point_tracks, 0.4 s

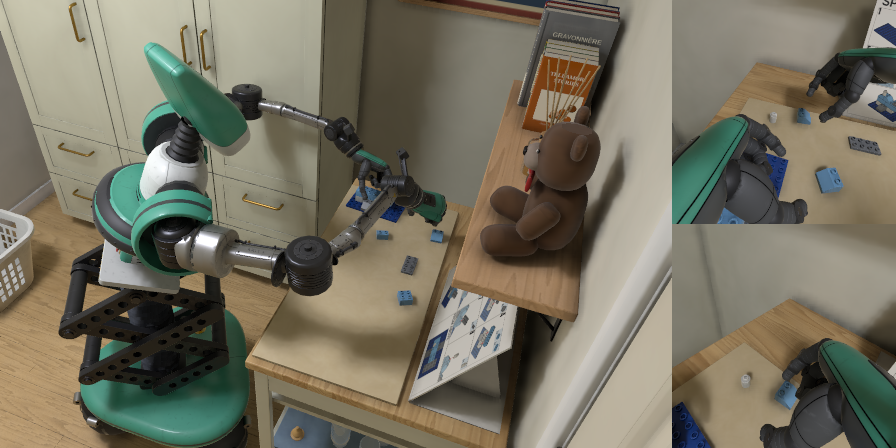R 241 -29 1534, -5 37 93, 100 3 4, 36, tips 15 11 124, 15 82 125, 7 43 74, -10 40 66, -22 39 59. L 117 -81 1601, 4 100 -8, -99 3 -12, 35, tips 15 -12 124, 15 -81 125, 6 -44 74, -10 -40 66, -21 -39 60. Base. Camera 1057, 5 -76 -65
0: (433.5, 193.6, 1.423)
1: (414.0, 211.9, 1.533)
2: (434.7, 212.5, 1.535)
3: (0.015, 0.011, 0.124)
4: (0.015, 0.082, 0.125)
5: (0.007, 0.043, 0.074)
6: (-0.010, 0.040, 0.066)
7: (-0.022, 0.039, 0.059)
10: (374.5, 152.2, 1.611)
11: (366.8, 194.5, 1.598)
12: (386.0, 194.0, 1.604)
13: (0.015, -0.012, 0.124)
14: (0.015, -0.081, 0.125)
15: (0.006, -0.044, 0.074)
16: (-0.010, -0.040, 0.066)
17: (-0.021, -0.039, 0.060)
base: (0.000, 0.000, 0.000)

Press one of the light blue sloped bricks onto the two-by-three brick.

0: (442.6, 206.8, 1.421)
1: (427.3, 222.9, 1.536)
2: (448.2, 227.1, 1.527)
3: (0.016, 0.012, 0.124)
7: (-0.021, 0.039, 0.059)
10: (384.5, 168.6, 1.577)
11: (372.8, 211.4, 1.574)
12: (392.7, 212.2, 1.576)
16: (-0.010, -0.040, 0.067)
